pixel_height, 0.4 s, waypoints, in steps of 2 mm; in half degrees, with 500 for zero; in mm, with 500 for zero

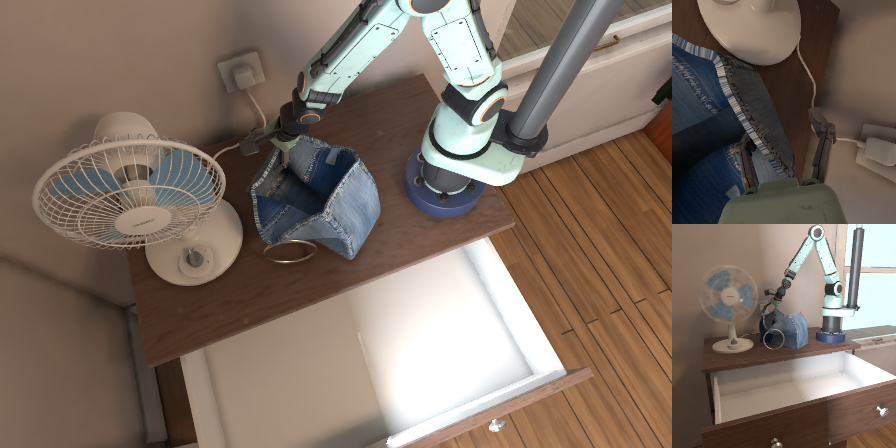R -175 675 446, -53 84 12, -68 -50 54, 62. Camera 1775, -5 92 40, 100 6 0

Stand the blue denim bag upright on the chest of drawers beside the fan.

R277136588500500500505
